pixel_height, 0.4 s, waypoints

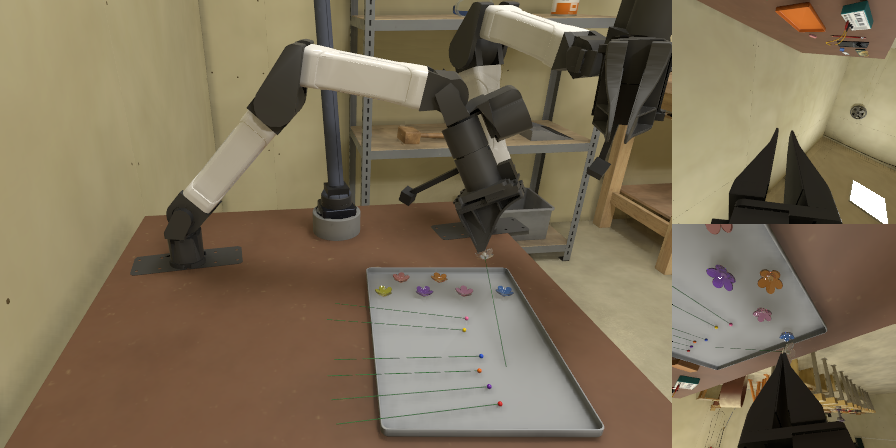R 230 365 680, 41 87 -29, 41 10 90, 1. L 325 147 540, -53 6 -85, 85 -3 -53, 15. Camera 449, 0 43 90, 100 0 0

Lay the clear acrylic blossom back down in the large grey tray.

R476253060486497511499 L617134302
